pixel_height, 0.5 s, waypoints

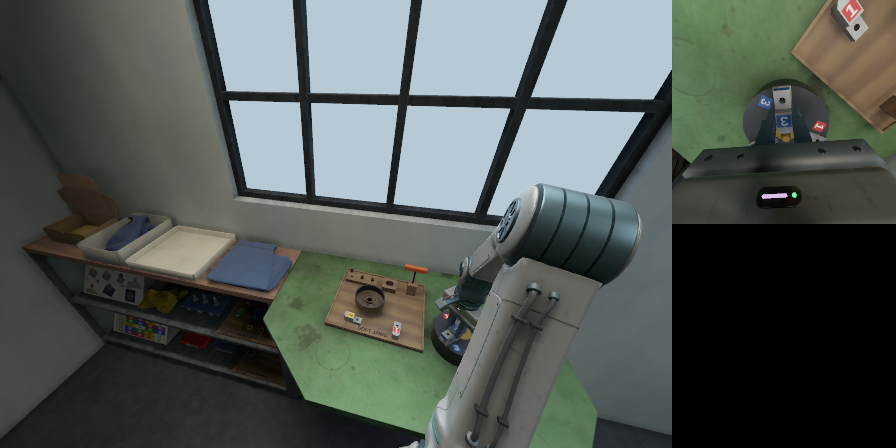R 345 639 438, 0 100 0, -42 0 91, 21. Base. Camera 735, 0 53 85, 100 0 0

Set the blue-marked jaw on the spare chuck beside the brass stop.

R452331083500500500479 B500500500
